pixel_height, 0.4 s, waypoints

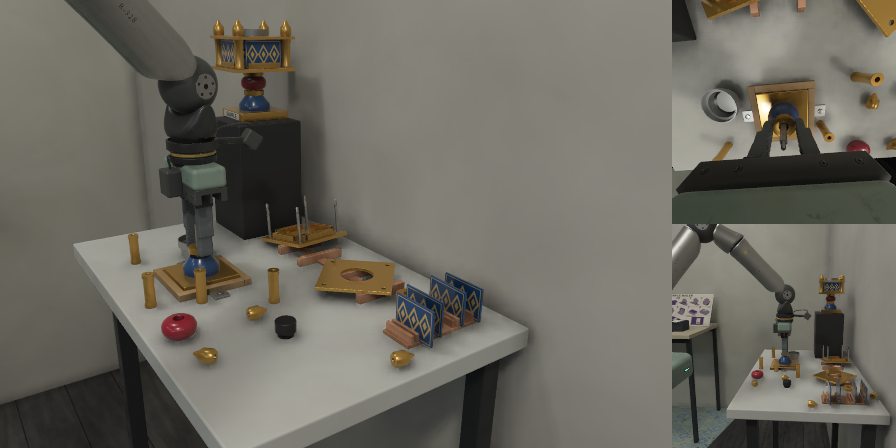R -195 298 785, 0 100 0, 57 0 -82, 32. Base. Camera 357, 0 32 95, 100 -1 0

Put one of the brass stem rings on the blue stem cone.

R199246053500500500469 B500500500
